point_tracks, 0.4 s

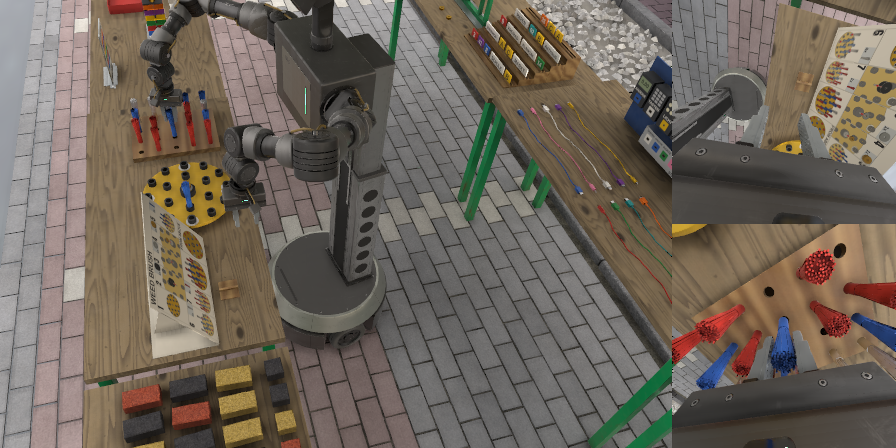R -632 -406 2201, -5 65 76, -100 -2 -4, 26. L -250 -10 1611, -4 66 75, -97 16 -19, 42. Base. Camera 2343, 4 -65 -75
0: (164.3, 91.0, 2.110)
1: (175.9, 117.1, 2.202)
2: (163.8, 116.7, 2.200)
10: (242.4, 189.5, 1.520)
11: (234.7, 221.2, 1.605)
12: (256.8, 217.7, 1.617)
base: (0.000, 0.000, 0.000)

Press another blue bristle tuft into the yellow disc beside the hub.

0: (169.7, 92.2, 2.022)
1: (179.8, 119.3, 2.114)
2: (170.8, 119.0, 2.112)
10: (242.8, 189.7, 1.520)
11: (235.1, 221.4, 1.604)
12: (257.2, 217.9, 1.616)
